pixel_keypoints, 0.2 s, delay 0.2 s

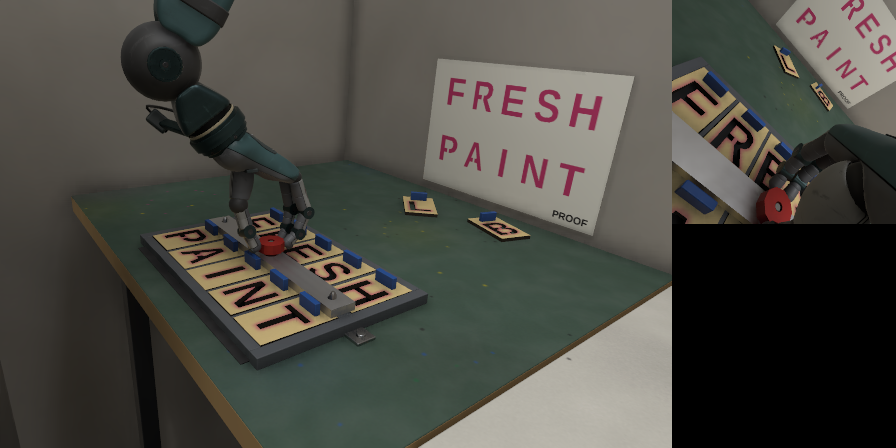R -83 18 610, 0 96 27, 85 -14 50, 27, tips 12 27 124, 24 68 125, 6 69 125. Base. Camera 285, 5 -93 -36

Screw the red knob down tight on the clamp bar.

R435381466421522511446520486t506517496i499493498m500490497 B500500500
